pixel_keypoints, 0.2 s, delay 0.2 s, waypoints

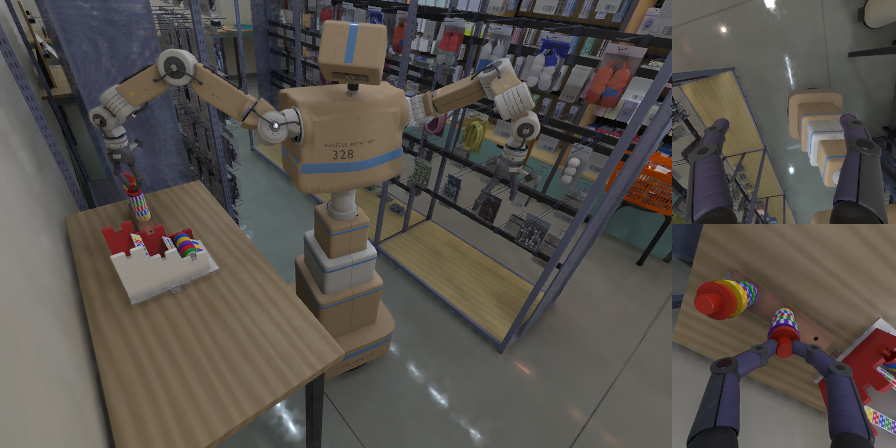R -680 -126 1129, -5 80 60, 93 26 -27, 12, tips 0 -14 145, 0 14 145. L 482 -69 1025, -5 80 60, -90 22 -36, 126, tips 0 75 146, 0 -74 147. Base. Camera 772, 5 -80 -60

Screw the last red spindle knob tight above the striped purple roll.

R286396503297443506298447501t500518492i500472486 L671412500639472500674458500 B499500500
